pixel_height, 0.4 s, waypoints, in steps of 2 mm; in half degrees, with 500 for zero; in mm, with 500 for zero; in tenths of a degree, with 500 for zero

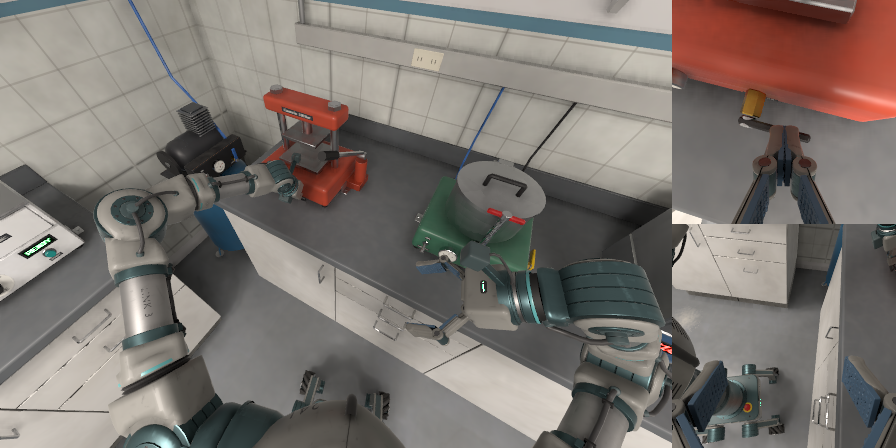R 129 397 157, -73 64 25, 32 -2 95, 96. L -133 622 611, 9 85 52, 95 8 -29, 0. Base. Camera 1579, 0 79 61, 100 0 0

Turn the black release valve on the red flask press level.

R413295591500500500500 L298197472501500501501 B500500500
